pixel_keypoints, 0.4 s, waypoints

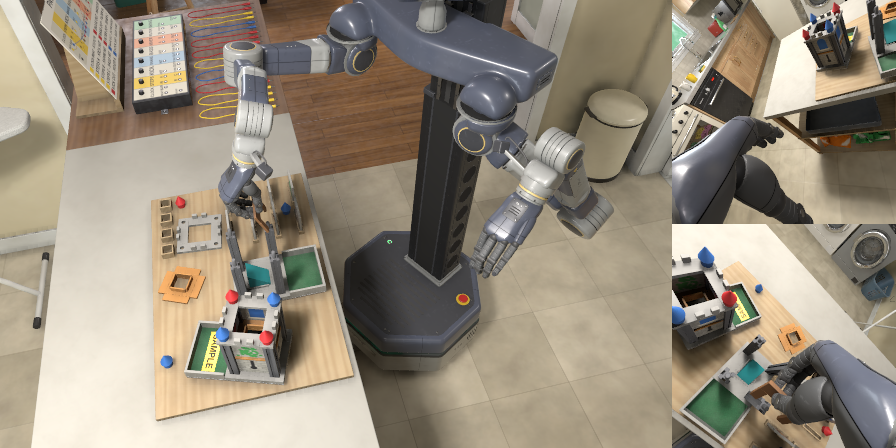R -181 -30 1278, 35 52 78, -87 49 6, 1, tips 16 39 124, 21 56 125, 4 54 125, -12 50 121, -28 52 109. L 321 51 1171, 4 64 77, 74 -53 41, 96, tips 15 12 123, 21 -106 124, 4 -106 125, -13 -107 122, -28 -104 102. Base. Camera 1219, -3 -64 -77

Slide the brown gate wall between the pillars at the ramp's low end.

R392456489424497489419502489t501513495i499492497m500498498r500499499l500500499 L667478500 B500500500
